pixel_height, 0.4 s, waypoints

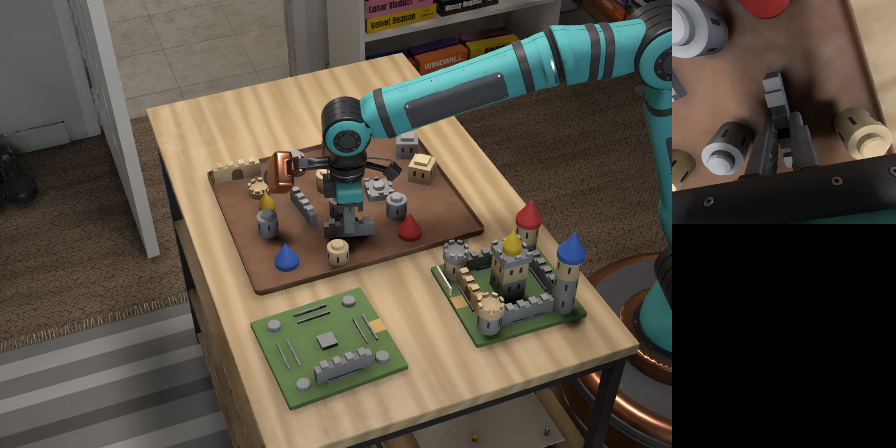R -15 1131 1287, 0 100 -1, 8 -1 -100, 13. Camera 1165, -2 66 75, 100 4 0

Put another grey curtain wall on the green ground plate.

R343208093500496500487
